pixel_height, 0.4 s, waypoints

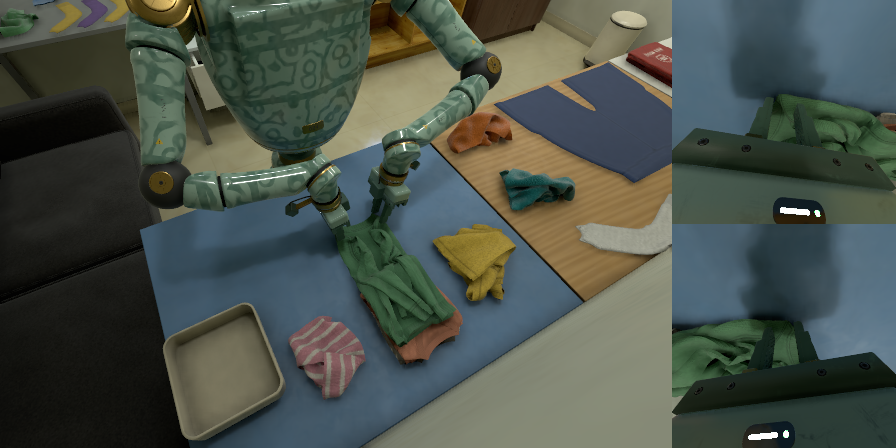R 17 717 463, 20 98 -2, -44 11 89, 28. L 131 717 518, -12 98 -17, 46 -10 -88, 30. Base. Camera 746, 2 83 56, 100 -2 0

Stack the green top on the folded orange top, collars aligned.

R336231025500500500500 L378214026500500500497 B500500500
